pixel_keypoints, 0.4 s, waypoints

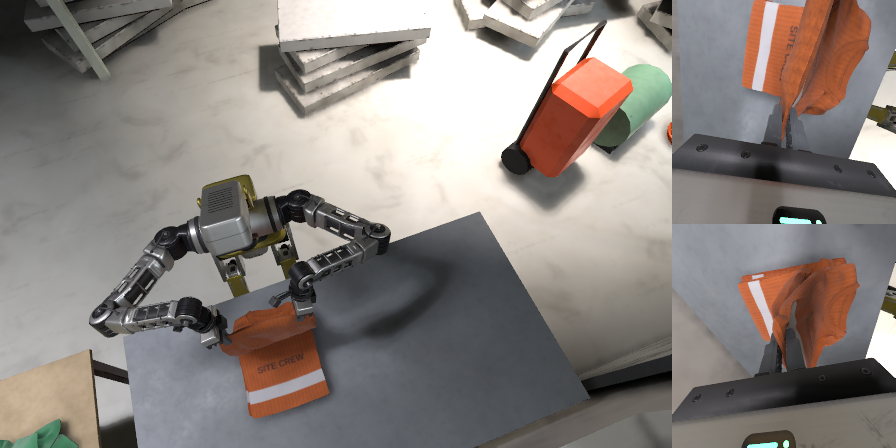R -335 354 1341, 30 58 76, -28 -71 65, 8. L -114 288 1365, -9 70 71, -30 -70 65, 7. Base. Camera 2430, -4 -45 -89

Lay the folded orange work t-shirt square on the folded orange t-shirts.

R388725528406734541405725534 L480679527475691533476699540 B500500500
